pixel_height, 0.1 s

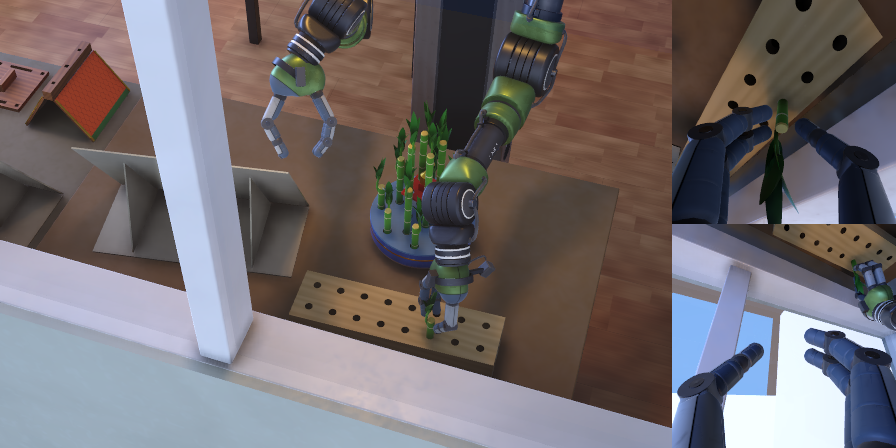R -81 1176 1168, 2 75 -66, 99 9 14, 41, tips 0 -29 146, 12 28 147, -12 28 147. L 150 1477 1035, -17 98 -5, 28 0 -96, 22, tips 0 20 145, 12 -20 146, -12 -19 147. Base. Camera 1602, -1 76 65, 100 2 0

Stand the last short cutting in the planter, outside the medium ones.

R300147427500500500501t500499500i500500500m500500500 L431320117500500500495t500498500i500501500m500503500 B500500500
